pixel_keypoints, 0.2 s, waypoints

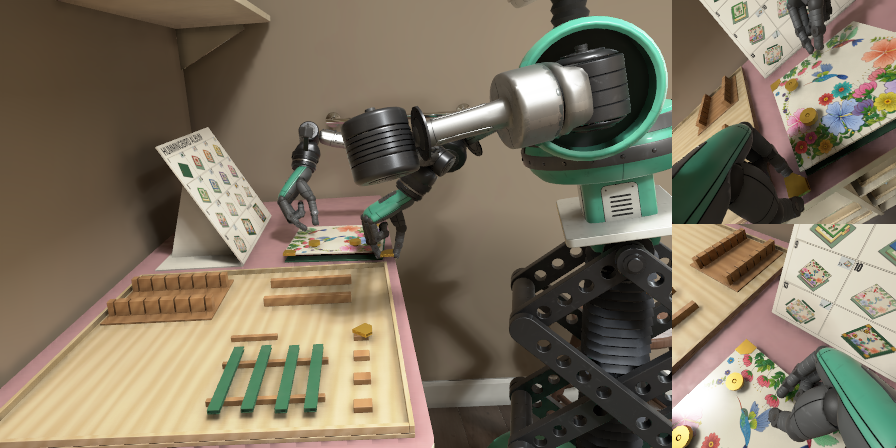R -64 -2 1301, 48 86 -19, -88 46 -14, 5, tips 15 32 125, 16 61 126, 6 44 74, -10 40 66, -22 39 60. L 94 57 1157, 4 96 26, 100 -3 -6, 16, tips 15 -18 125, 16 -54 126, 6 -45 62, -10 -43 55, -22 -42 51. Base. Camera 385, -7 -96 -26

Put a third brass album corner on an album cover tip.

R448432500477492500466502500t500500500i499500500m500500500l500500500 L542455502548540503539540502t503470492i505525488m500501500r500501500l501501501 B500500500
